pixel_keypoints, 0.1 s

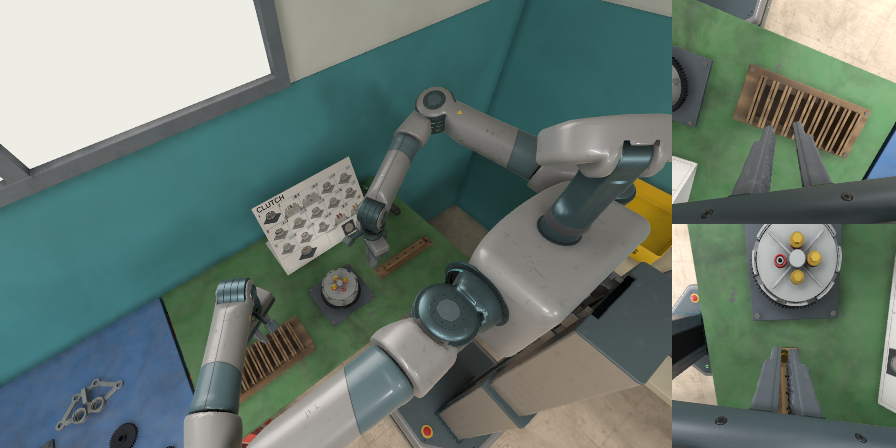R 122 125 1051, 9 60 79, -41 -70 58, 9. L -197 308 875, 7 60 80, -44 74 -51, 25. Base. Camera 1065, -8 -60 -80

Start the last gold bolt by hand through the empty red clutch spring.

R516545479519576484516571478 L418639500 B500500500
